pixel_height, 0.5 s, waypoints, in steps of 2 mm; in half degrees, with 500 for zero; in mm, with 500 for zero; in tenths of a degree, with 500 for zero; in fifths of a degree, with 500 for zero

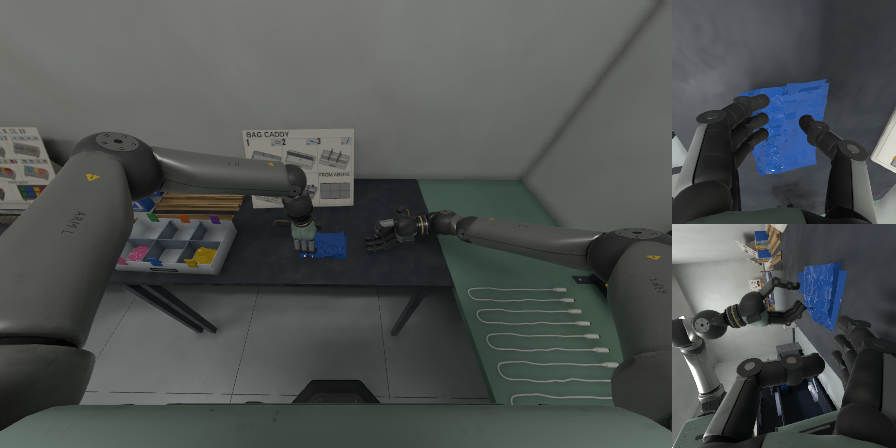R 102 556 449, -98 21 1, 21 98 -1, 21, tips 0 27 111, 23 66 147, 0 66 147, -23 65 147. L -94 631 468, 3 98 18, 11 -19 98, 35, tips 0 27 145, 23 -25 147, 0 -26 146, -23 -25 146. Base. Head 0 49. Camera 1430, 0 76 66, 100 0 0

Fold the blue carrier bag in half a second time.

R367231437500500500499t500500500i500500500m500500500r500500500 L310237404500465501501t500499500i500500500m500500500r500500500 B500500500
